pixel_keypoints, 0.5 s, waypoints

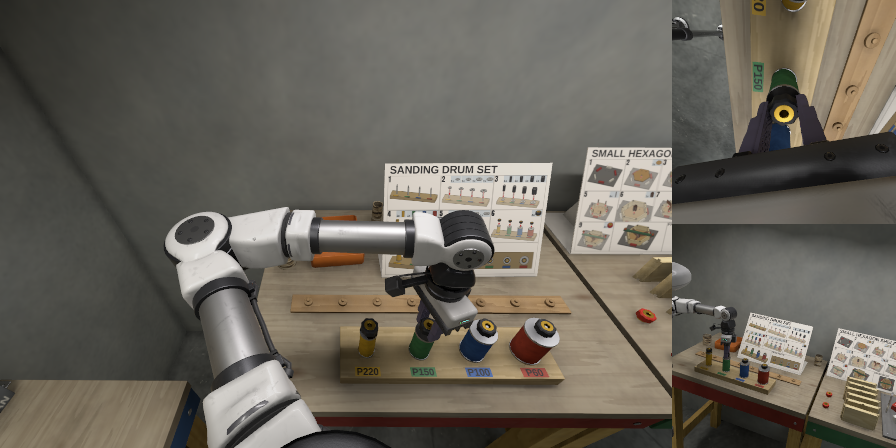R 173 190 548, 0 75 66, -33 -62 71, 29. Base. Head 0 41. Camera 634, 0 -75 -66

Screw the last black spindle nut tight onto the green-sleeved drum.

R607590502600671493582628510 B500500500 E500500
